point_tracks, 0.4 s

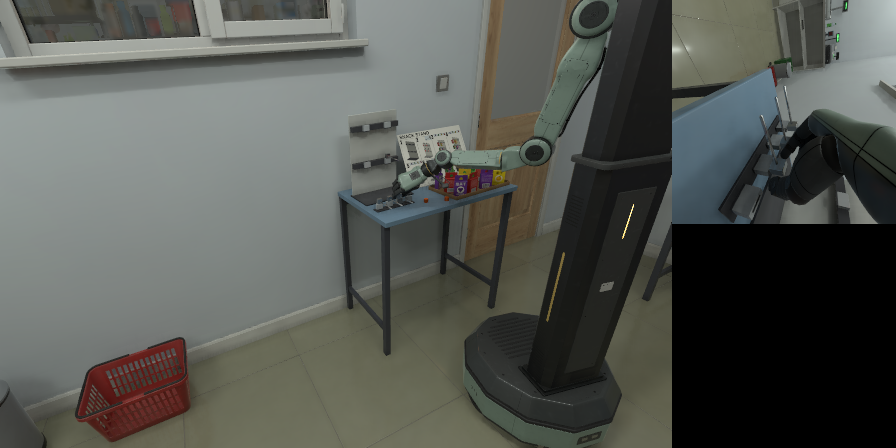R 302 -140 1573, -25 38 89, -90 24 -36, 19, tips 20 29 149, 20 83 150, 8 52 89, -14 48 80. Base. Camera 622, -8 -90 -43
0: (410.4, 180.7, 1.466)
1: (402.4, 192.5, 1.580)
2: (395.4, 194.2, 1.566)
3: (0.020, 0.029, 0.149)
4: (0.020, 0.083, 0.150)
5: (0.008, 0.052, 0.089)
6: (-0.014, 0.048, 0.080)
base: (0.000, 0.000, 0.000)

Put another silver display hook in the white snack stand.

0: (410.2, 180.9, 1.466)
1: (401.4, 193.0, 1.578)
2: (396.4, 194.3, 1.568)
3: (0.020, 0.038, 0.149)
4: (0.021, 0.075, 0.150)
6: (-0.014, 0.049, 0.079)
